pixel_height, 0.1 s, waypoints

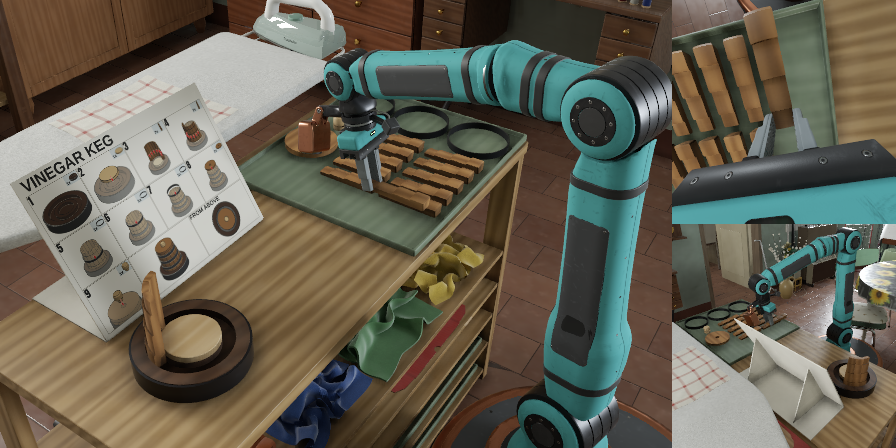R 73 866 1300, 19 97 -15, -55 -2 -84, 25. Camera 938, 0 60 80, 100 0 0

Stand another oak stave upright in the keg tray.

R358161116502488525489
